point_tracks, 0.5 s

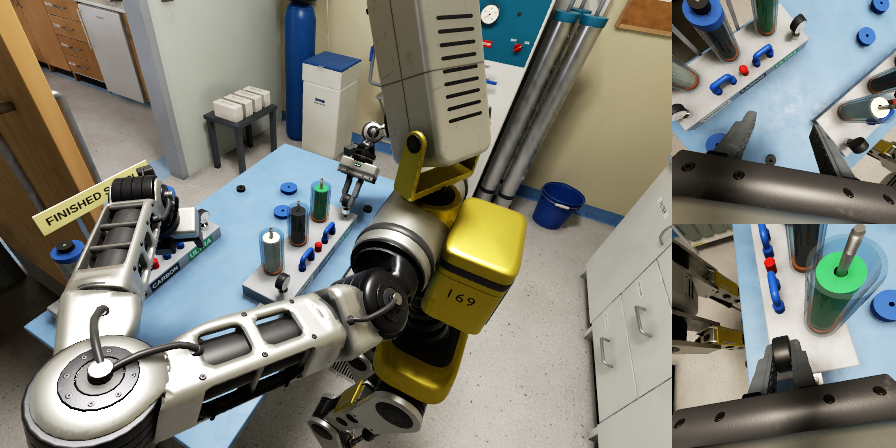R 33 -69 1020, -35 93 10, -88 -36 30, 17. L -307 38 669, -17 35 92, 98 -7 20, 67. Base. Camera 717, 8 -75 -66
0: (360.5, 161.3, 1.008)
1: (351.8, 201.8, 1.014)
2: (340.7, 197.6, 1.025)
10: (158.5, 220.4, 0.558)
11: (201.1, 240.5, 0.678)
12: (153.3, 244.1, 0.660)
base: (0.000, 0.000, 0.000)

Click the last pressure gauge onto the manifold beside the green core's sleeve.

0: (360.6, 162.3, 1.012)
1: (349.3, 201.8, 1.020)
2: (343.3, 199.5, 1.026)
10: (158.5, 220.3, 0.558)
11: (201.1, 240.4, 0.678)
12: (153.4, 244.0, 0.660)
